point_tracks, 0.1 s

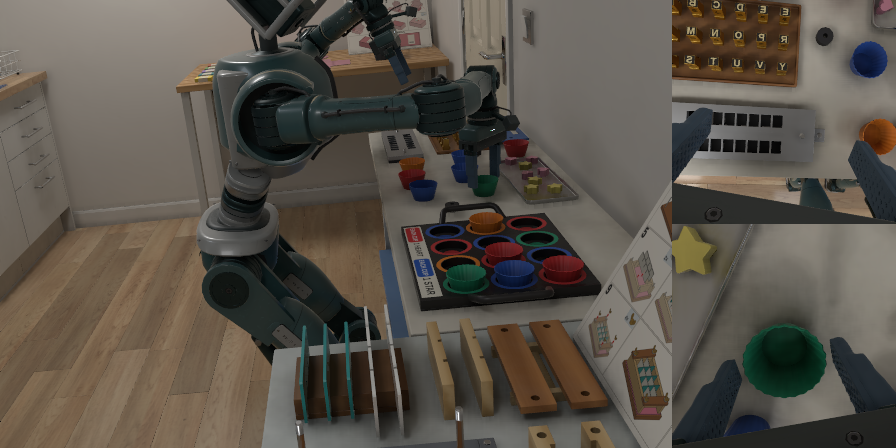R 318 -101 1609, 9 93 36, -70 32 -64, 72. L 175 -379 1900, 46 85 26, -15 36 -92, 110. Base. Camera 1403, -10 -93 -35
0: (481.6, 121.6, 1.566)
1: (494.8, 170.3, 1.638)
2: (470.4, 182.1, 1.579)
10: (382.6, 30.8, 1.869)
11: (402.0, 78.6, 1.840)
12: (405.2, 69.6, 1.960)
base: (0.000, 0.000, 0.000)

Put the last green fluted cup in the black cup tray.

0: (481.7, 123.3, 1.567)
1: (491.9, 173.4, 1.632)
2: (473.7, 182.2, 1.588)
10: (382.6, 30.8, 1.869)
11: (401.9, 78.5, 1.840)
12: (405.2, 69.6, 1.960)
